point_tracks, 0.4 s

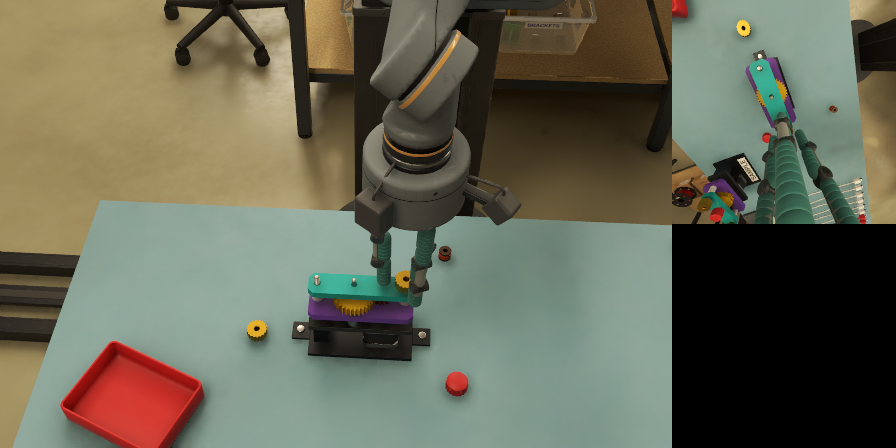R 78 59 916, 2 64 76, -31 -72 62, 35. Base. Camera 857, -2 -65 -76
0: (411.4, 204.5, 0.825)
1: (414.9, 295.5, 0.899)
2: (397.0, 257.7, 0.933)
base: (0.000, 0.000, 0.000)

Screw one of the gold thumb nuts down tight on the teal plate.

0: (411.5, 204.2, 0.825)
1: (429.7, 283.0, 0.910)
2: (382.2, 269.7, 0.923)
